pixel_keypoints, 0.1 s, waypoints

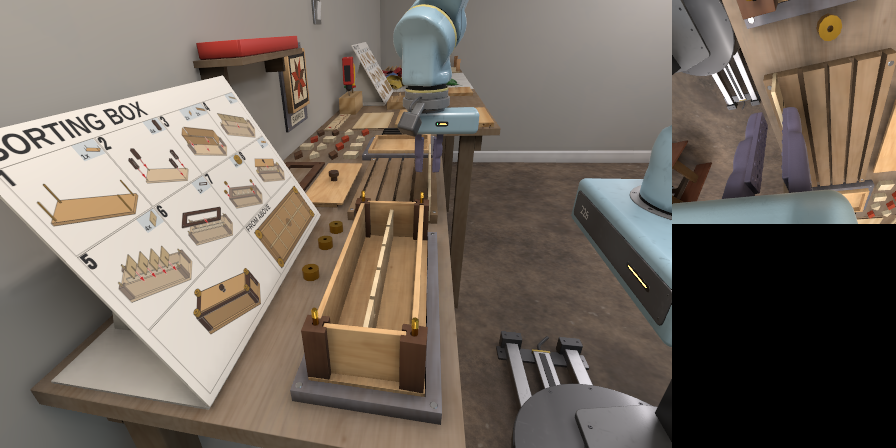R 144 -100 611, 6 89 45, -97 -5 23, 15. Base. Camera 297, -7 -89 -46

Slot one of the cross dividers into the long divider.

R591302536598412533578412533 B500500500
